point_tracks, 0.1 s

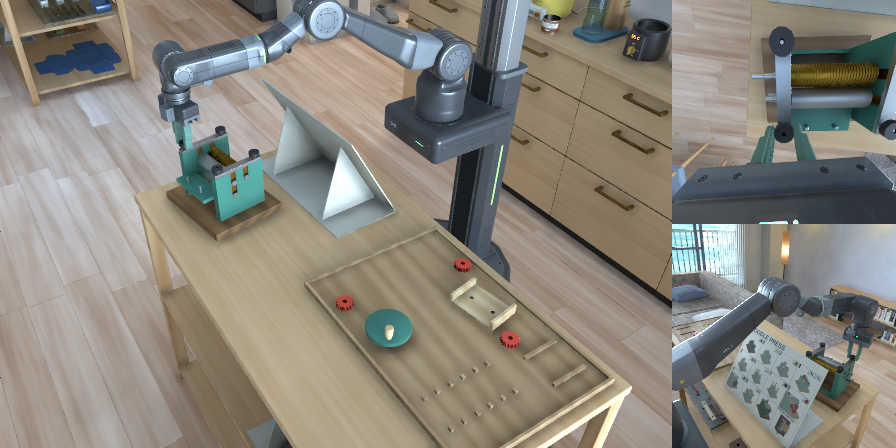R -391 -212 1682, -1 78 62, 71 44 -55, 25. Base. Camera 1073, 0 -78 -63
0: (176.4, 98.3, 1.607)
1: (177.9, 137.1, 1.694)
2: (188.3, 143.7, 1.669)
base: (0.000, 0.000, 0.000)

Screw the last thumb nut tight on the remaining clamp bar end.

0: (176.7, 99.1, 1.610)
1: (177.5, 136.9, 1.700)
2: (189.3, 145.3, 1.669)
